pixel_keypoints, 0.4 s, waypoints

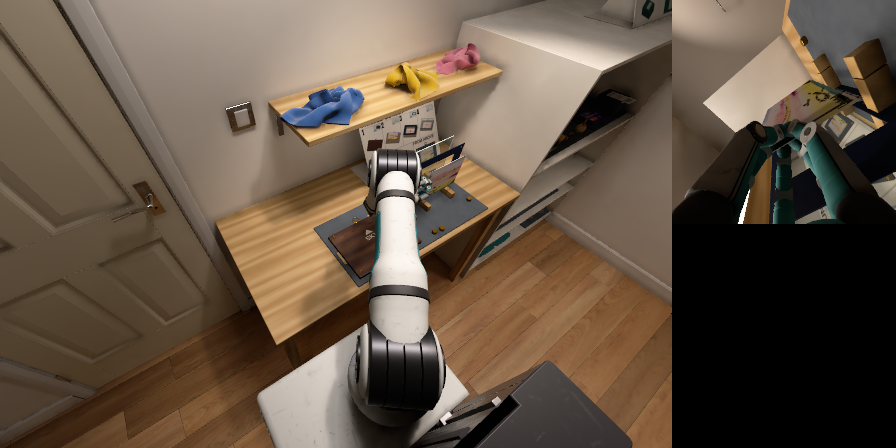R 350 -149 1113, 85 -34 41, -52 -66 54, 2, tips 0 -7 146, 9 -3 147, 6 8 146, -6 8 146, -8 -2 148. Base. Head -32 50. Camera 911, 0 -64 -77

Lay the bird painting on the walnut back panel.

R553470434582458434574454454t500522485i469510472m482475476r518475476l532510472 E501500
